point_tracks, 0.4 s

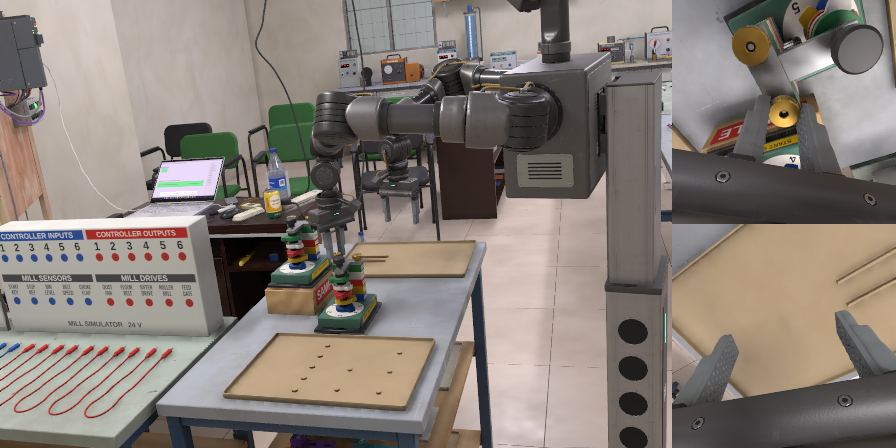R 194 -16 2144, 12 96 27, -81 -7 58, 86. L 0 72 1859, 12 95 28, -81 25 -53, 25. Base. Camera 746, -12 -95 -27
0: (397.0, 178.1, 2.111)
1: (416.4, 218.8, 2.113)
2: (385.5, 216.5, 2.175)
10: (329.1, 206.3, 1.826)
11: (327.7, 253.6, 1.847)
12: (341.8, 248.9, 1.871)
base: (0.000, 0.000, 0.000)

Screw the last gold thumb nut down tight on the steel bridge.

0: (396.9, 178.1, 2.111)
1: (416.3, 218.7, 2.113)
2: (385.5, 216.4, 2.175)
10: (329.2, 206.7, 1.827)
11: (329.4, 251.9, 1.863)
12: (340.3, 251.5, 1.856)
